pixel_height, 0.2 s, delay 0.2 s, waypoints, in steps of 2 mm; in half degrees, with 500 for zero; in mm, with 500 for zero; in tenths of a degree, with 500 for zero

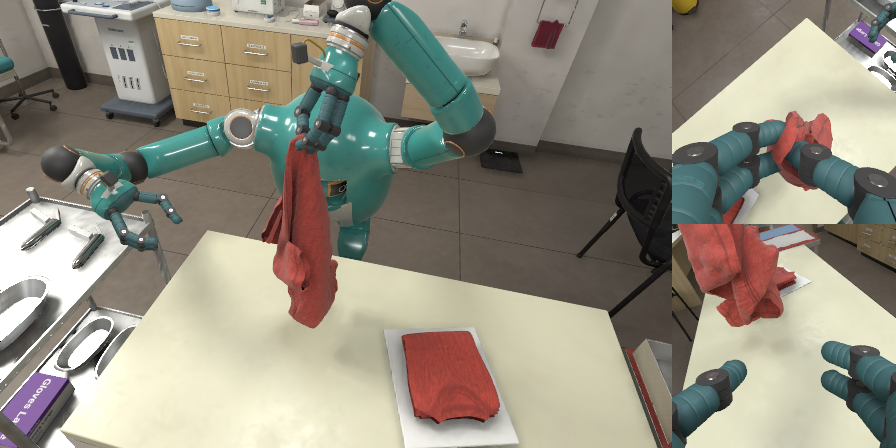R -321 545 605, 85 42 -33, -42 16 -89, 53, tips 0 -35 146, 12 34 147, -12 34 147. L -32 315 573, -36 85 -37, -54 13 83, 0, tips 0 7 143, 12 -6 145, -12 -5 144. Base. Camera 1545, 3 64 76, 100 -5 0

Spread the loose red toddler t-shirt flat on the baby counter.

R168226500475484501501t500501500i500500500m500500500 L305141614489529486500t500478487i500518491m500515492 B500500500
